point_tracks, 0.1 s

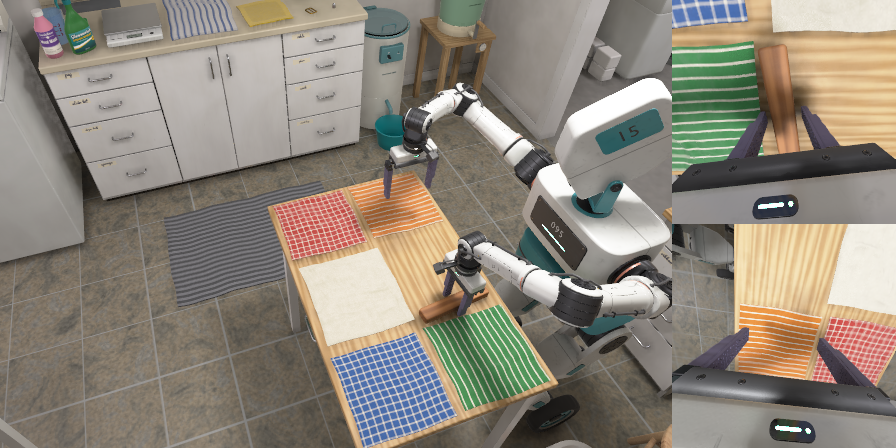R 222 -110 1585, -1 67 75, -94 25 -23, 128. L 345 226 1487, -1 67 75, -43 -68 60, 64. Base. Camera 2077, 1 -66 -75
0: (411.2, 158.1, 1.496)
1: (428.1, 182.1, 1.602)
2: (384.7, 193.1, 1.569)
10: (461.4, 276.5, 1.398)
11: (445.4, 289.9, 1.512)
12: (461.8, 311.9, 1.462)
base: (0.000, 0.000, 0.000)

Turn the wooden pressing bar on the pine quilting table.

10: (461.5, 276.5, 1.398)
11: (449.2, 295.0, 1.500)
12: (457.7, 306.5, 1.474)
